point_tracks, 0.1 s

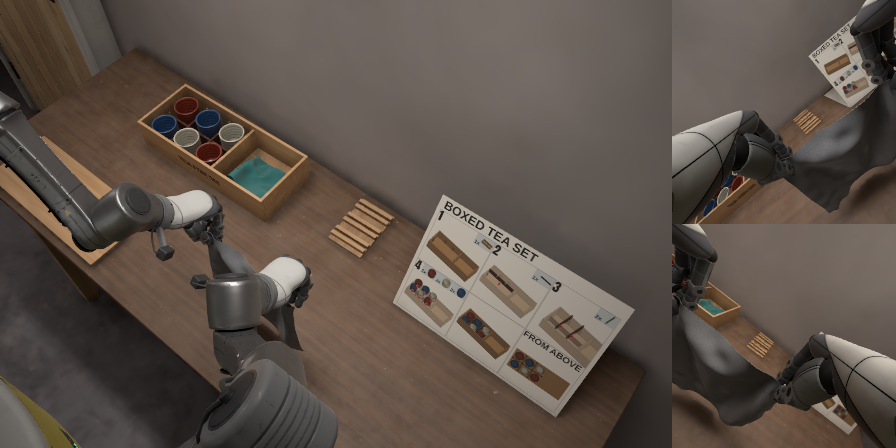R -91 132 1137, 5 51 86, 57 -72 39, 0, tips 18 45 135, 24 55 136, 6 53 136, -11 51 132. L -244 26 1213, 7 52 85, -71 63 -32, 0, tips 18 -45 135, 27 -56 136, 6 -54 135, -11 -52 131. Base. Camera 1300, -2 -56 -83
0: (276.4, 265.1, 1.034)
1: (281.9, 299.0, 1.133)
2: (288.5, 290.6, 1.141)
3: (0.018, 0.045, 0.135)
4: (0.024, 0.055, 0.136)
5: (0.006, 0.053, 0.136)
6: (-0.011, 0.051, 0.132)
10: (194.4, 203.0, 1.110)
11: (206.4, 239.5, 1.210)
12: (214.3, 233.1, 1.216)
13: (0.018, -0.045, 0.135)
14: (0.027, -0.056, 0.136)
15: (0.006, -0.054, 0.135)
16: (-0.011, -0.052, 0.131)
base: (0.000, 0.000, 0.000)

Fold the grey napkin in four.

0: (276.4, 265.2, 1.034)
1: (282.0, 299.0, 1.133)
2: (288.6, 290.6, 1.141)
3: (0.019, 0.061, 0.129)
4: (0.022, 0.045, 0.132)
5: (0.006, 0.046, 0.133)
6: (-0.011, 0.052, 0.131)
10: (194.5, 202.9, 1.110)
11: (206.3, 239.6, 1.210)
12: (214.4, 233.0, 1.216)
13: (0.019, -0.062, 0.129)
14: (0.023, -0.044, 0.131)
15: (0.006, -0.050, 0.133)
